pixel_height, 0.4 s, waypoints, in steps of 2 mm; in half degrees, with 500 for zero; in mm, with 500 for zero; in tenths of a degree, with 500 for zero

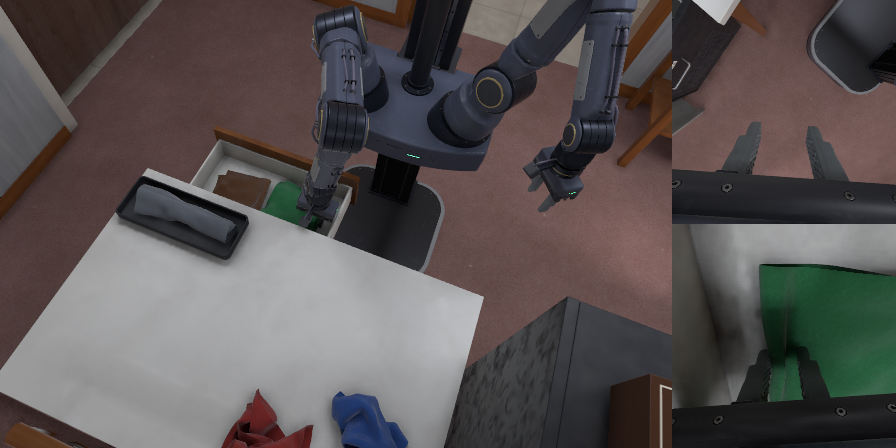R -5 1269 685, -7 100 3, -93 -7 37, 25. L 508 917 570, 0 100 0, -24 0 97, 45. Base. Camera 1940, 4 88 47, 100 -5 0

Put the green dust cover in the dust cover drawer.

R313220334500500500494 L538196511 B500500500
